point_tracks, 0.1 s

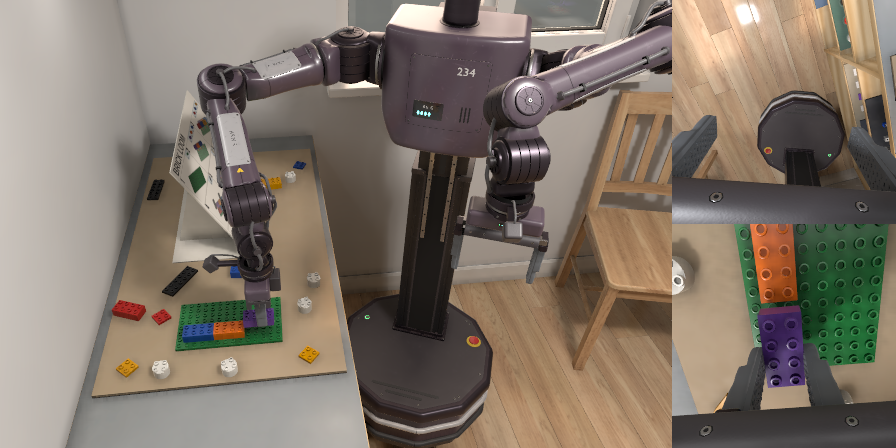R -155 188 1151, 0 78 62, -11 -62 78, 31. L 258 71 904, 0 78 62, -96 -18 23, 110. Base. Camera 1730, 0 -78 -62
0: (255.6, 270.9, 1.077)
1: (261.1, 321.8, 1.131)
2: (260.9, 303.9, 1.171)
10: (505.8, 208.0, 0.829)
11: (451.9, 258.4, 0.919)
12: (532.5, 274.2, 0.889)
base: (0.000, 0.000, 0.000)

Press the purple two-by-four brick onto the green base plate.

0: (255.7, 271.7, 1.078)
1: (261.1, 317.0, 1.145)
2: (261.1, 309.9, 1.161)
10: (505.6, 208.0, 0.830)
11: (451.8, 258.4, 0.919)
12: (532.3, 274.1, 0.890)
